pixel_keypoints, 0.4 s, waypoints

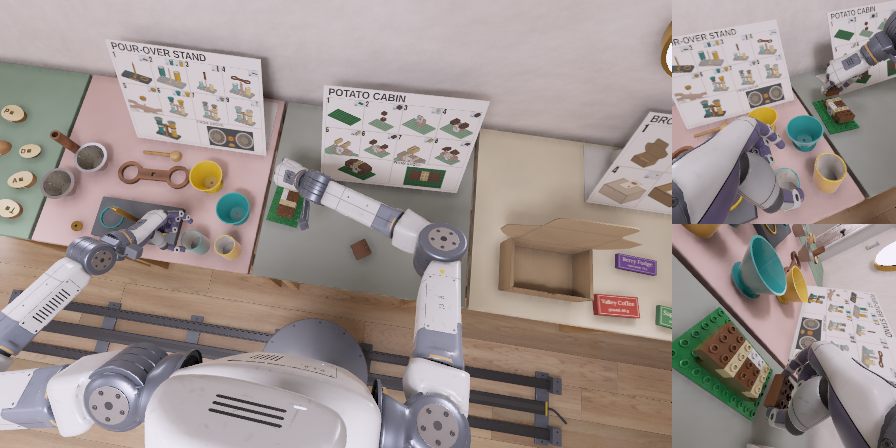R -122 -133 1111, 13 -17 98, -96 -27 8, 28, tips 15 16 124, 15 73 125, 6 45 62, -10 43 55, -22 42 51. L -390 27 981, 49 31 82, -16 95 -26, 39, tips 15 -10 124, 15 -85 125, 6 -43 74, -10 -40 66, -22 -39 59. Base. Camera 1904, 0 -27 -96

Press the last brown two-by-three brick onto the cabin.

R448436511464435510453430509t501517497i502484496m500499501r500500500l500500500 L307492499346532498353495501t500500500i500500500m500500500r500500500l500500499 B500500500
